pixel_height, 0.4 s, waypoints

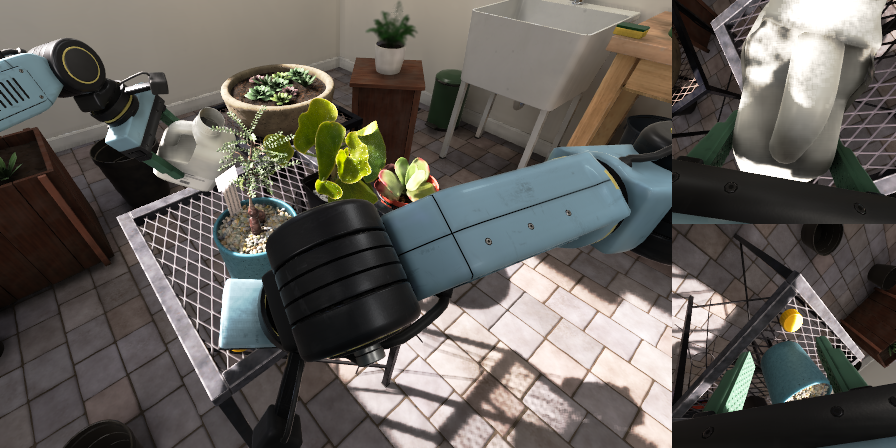R -71 336 176, -35 88 31, -93 -31 -18, 66. L -298 352 554, 36 86 35, -1 38 -93, 82. Camera 502, 0 70 71, 100 0 0

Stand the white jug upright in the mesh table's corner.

R269331167500500500500 L151175129479482451491
